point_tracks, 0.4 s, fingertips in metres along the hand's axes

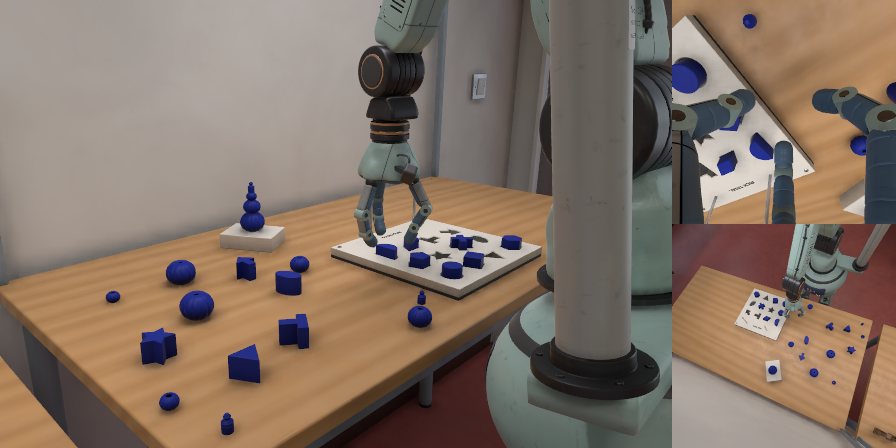R 82 15 888, 0 96 29, -96 -8 28, 54, tips 0 -35 146, 30 17 146, -31 17 146. Base. Camera 365, 0 -96 -29
0: (388.0, 158.4, 0.853)
1: (409.1, 234.4, 0.878)
2: (363.9, 230.5, 0.899)
3 thumb: (0.000, -0.035, 0.146)
4 index: (0.030, 0.017, 0.146)
5 middle: (-0.031, 0.017, 0.146)
base: (0.000, 0.000, 0.000)

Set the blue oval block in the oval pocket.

0: (327.1, 162.3, 0.846)
1: (349.0, 239.7, 0.868)
2: (305.9, 234.1, 0.894)
3 thumb: (0.000, -0.036, 0.146)
